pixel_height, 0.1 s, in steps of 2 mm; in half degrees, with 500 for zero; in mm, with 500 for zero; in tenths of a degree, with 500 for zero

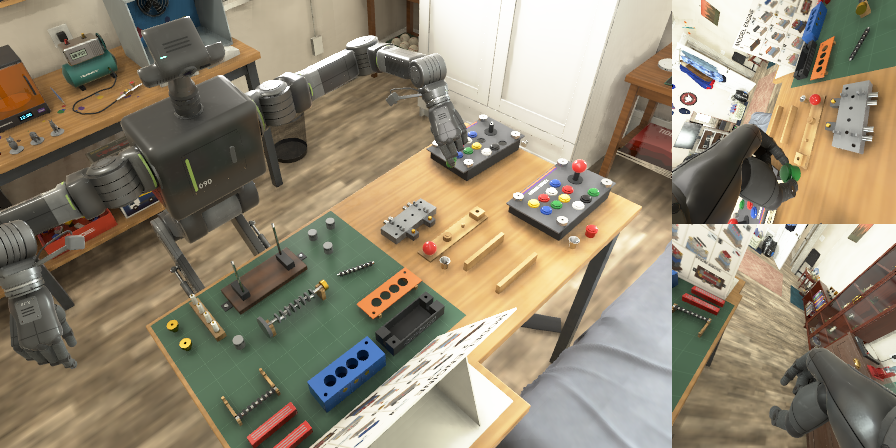R -559 741 467, 0 100 0, 37 0 -93, 19, tips 14 23 124, 15 71 126, 6 43 74, -10 41 66, -22 39 60. L 212 785 1001, 29 96 1, -6 1 100, 13, tips 15 -27 124, 15 -64 126, 7 -45 65, -10 -42 58, -22 -41 53. Base. Camera 1735, -7 70 71, 99 10 0

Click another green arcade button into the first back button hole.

R070351497500500500499t500501500i500499501m500500500r500500499l500501500 L460148474501493501487t500492498i501508498m500500500r500501501l501501501 B500500500
